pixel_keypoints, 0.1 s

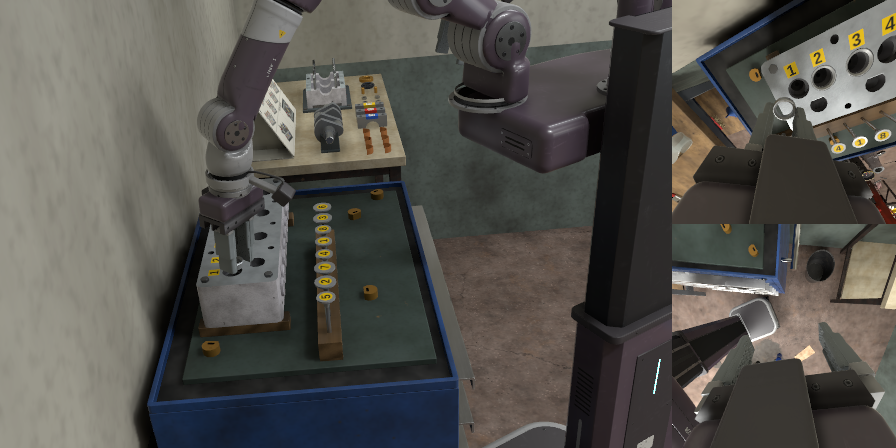R 251 -367 1563, -17 90 41, -30 -44 84, 94. L -155 53 1131, 0 86 51, 54 -43 72, 30. Base. Camera 736, -8 -87 -48

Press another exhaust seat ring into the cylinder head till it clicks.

R629160501627254500604235500 L393449526401543515394552534 B500500500
